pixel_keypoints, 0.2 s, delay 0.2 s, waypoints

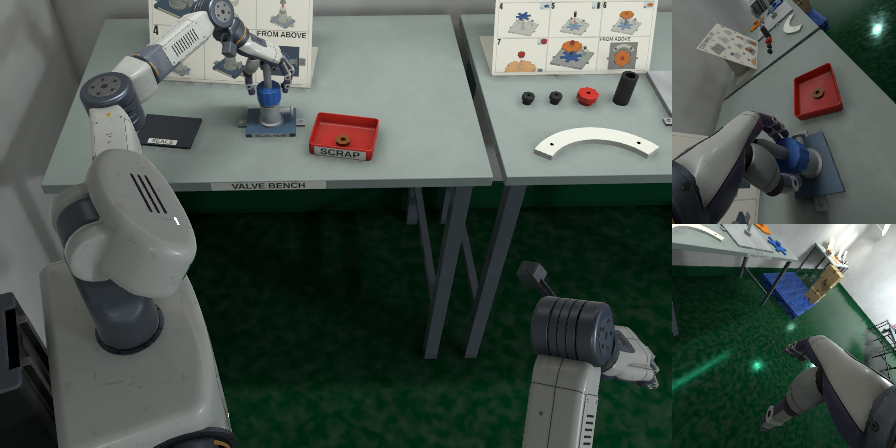R 348 209 906, 0 67 74, 93 -27 25, 96, tips 15 -12 123, 21 106 124, 4 106 125, -13 107 122, -28 104 102. L -158 -318 1559, -1 67 74, -97 17 -17, 62, tips 15 -8 124, 24 -85 125, 6 -85 126, -10 -42 58, -22 -41 52. Base. Camera 1046, 0 -67 -74

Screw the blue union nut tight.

R782654499 L428229499420310488444282510t501501500i500499500m501499500r500501505l501501505 B500500500
